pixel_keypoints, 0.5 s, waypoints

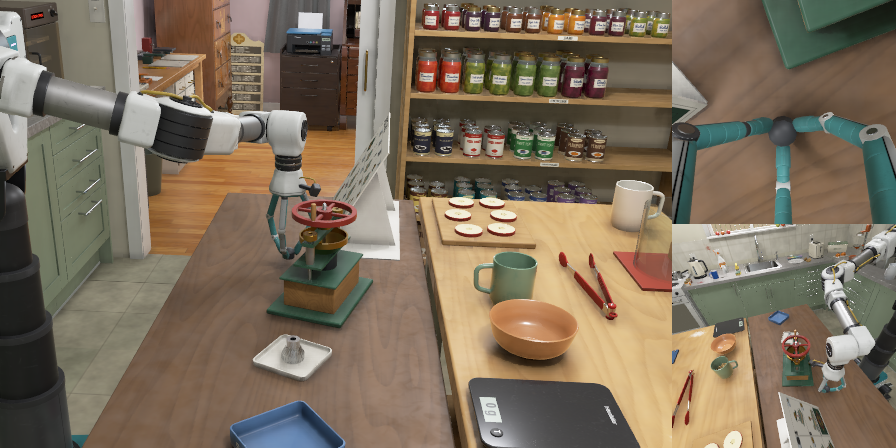R -113 63 1650, -3 93 37, -94 10 -33, 22, tips 0 -19 198, 15 8 199, -14 7 198. Base. Camera 700, 3 -93 -37

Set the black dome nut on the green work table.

R451474503457545501445547504t500515495i485489494m515486493 B500500500
